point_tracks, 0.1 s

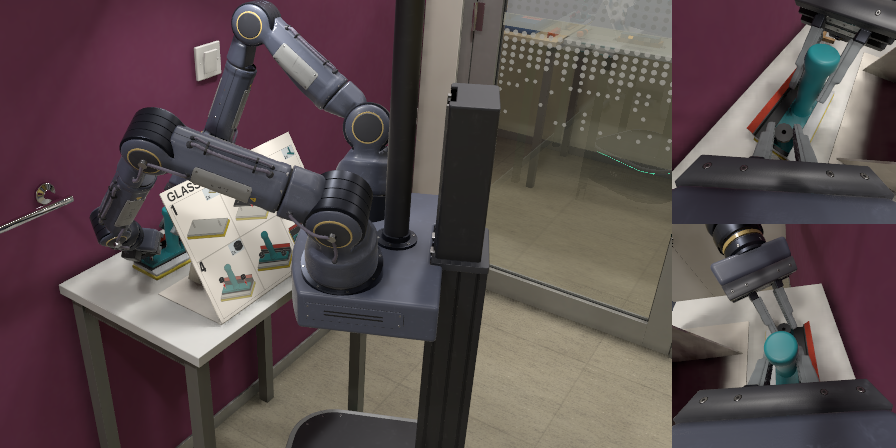R -390 7 1728, -44 88 -16, -80 -30 52, 30. L -430 58 1697, 11 25 96, 99 10 -14, 25. Base. Camera 1741, 1 -87 -49
0: (193.4, 181.4, 1.747)
1: (176.7, 229.2, 1.715)
2: (162.2, 222.7, 1.741)
10: (129.1, 235.9, 1.581)
11: (158.2, 248.9, 1.694)
12: (139.8, 247.0, 1.700)
base: (0.000, 0.000, 0.000)

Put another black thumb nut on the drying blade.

0: (193.4, 183.1, 1.748)
1: (172.6, 229.0, 1.725)
2: (166.8, 226.5, 1.735)
10: (128.9, 236.7, 1.582)
11: (152.9, 249.1, 1.696)
12: (144.7, 248.2, 1.699)
